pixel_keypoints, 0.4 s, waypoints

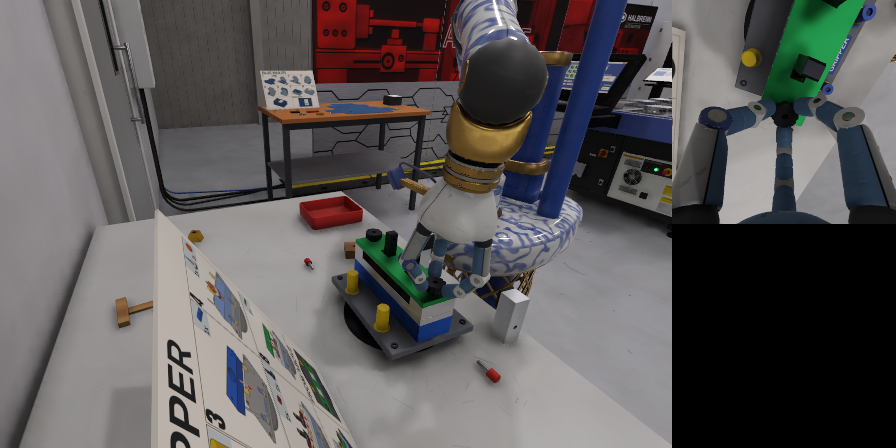R 132 75 471, -8 82 57, 96 -9 27, 23, tips 0 -18 146, 17 10 147, -17 10 145. Base. Camera 394, 2 -90 -44

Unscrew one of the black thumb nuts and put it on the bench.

R624471501595593491601576510t500503499i496498499m502498500 B500500500
